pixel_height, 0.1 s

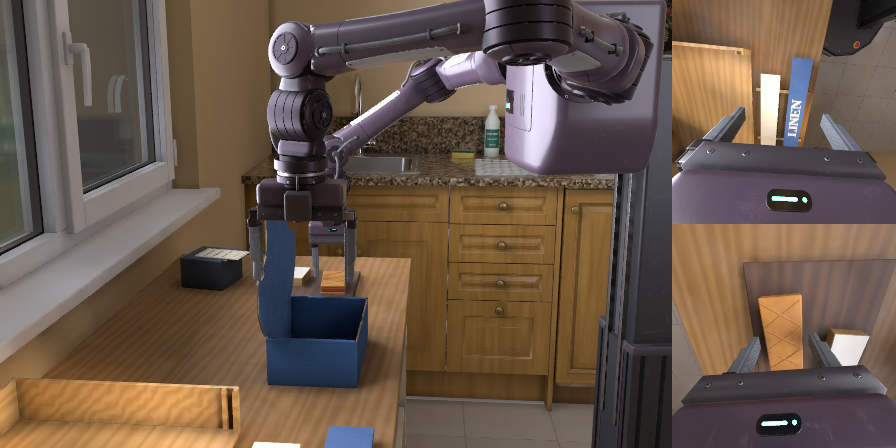R -11 539 1830, 0 100 0, -100 0 4, 70. L -46 303 1034, 0 100 0, 99 0 -11, 110. Base. Camera 588, 0 23 97, 100 1 0

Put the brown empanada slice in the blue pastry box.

R333277034500500500498 L303270285 B500500500
